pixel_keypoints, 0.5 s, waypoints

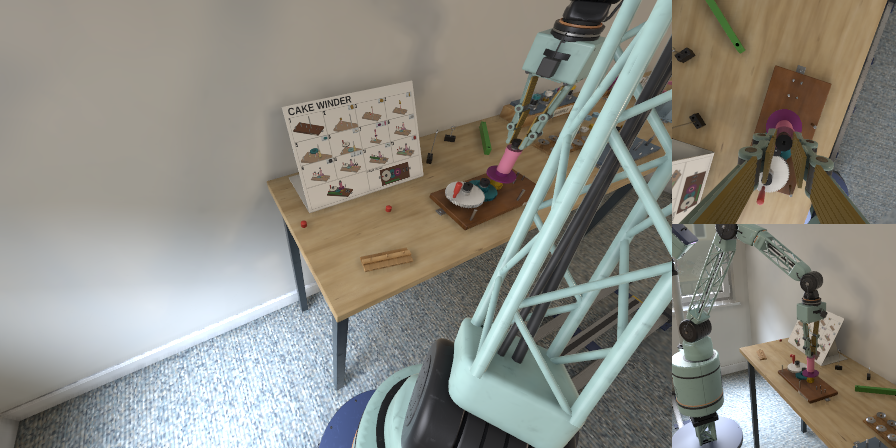R 506 -239 784, 0 68 73, 59 59 -55, 25. Base. Camera 608, 0 -68 -73

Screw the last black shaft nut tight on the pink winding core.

R705304502673363509691377494
